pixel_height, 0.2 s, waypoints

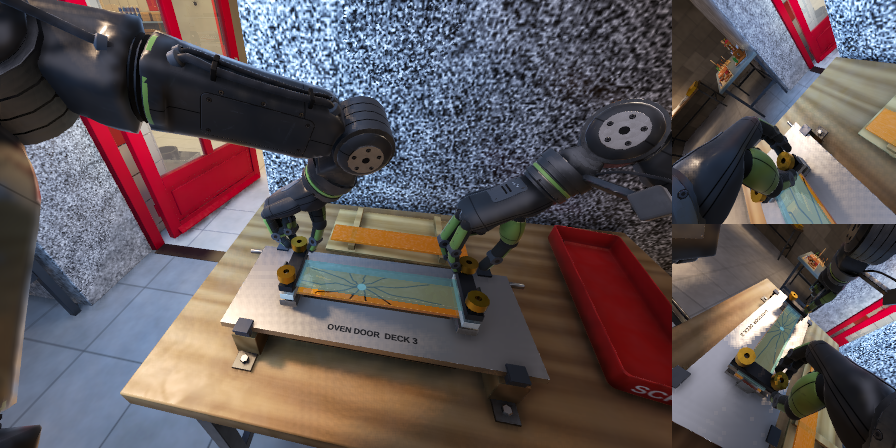R 208 297 302, 0 100 1, -99 0 14, 26, tips 16 27 124, 26 69 126, 6 68 126, -10 43 56, -22 41 51. L -61 297 352, 0 100 -1, 90 -1 -43, 26, tips 14 -26 124, 23 -66 125, 6 -68 125, -11 -43 56, -22 -42 51. Base. Camera 430, 0 60 80, 100 0 0

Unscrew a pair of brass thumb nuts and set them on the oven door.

R470261134499553501504t499498500i497501499m500501500r500498506l501497504 L300240134500552500502t500501500i500498500m500500500r500500501l501501500 B500500500
